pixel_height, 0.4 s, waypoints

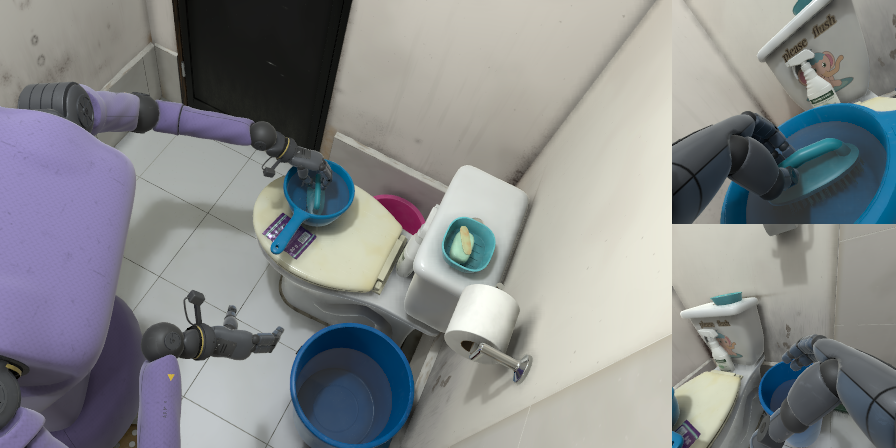R 7 1074 396, 34 66 67, 89 1 -45, 83, tips 17 -11 104, 26 92 106, 7 92 106. L 147 1229 845, 37 91 -17, -93 37 -4, 9, tips 17 -26 105, 26 -51 106, 7 -51 106. Camera 1310, 13 85 50, 99 -16 0

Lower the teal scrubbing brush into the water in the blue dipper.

R253322236t500500500i500500500m500500500 L317184075500500500491t504467484i500522487m500514494
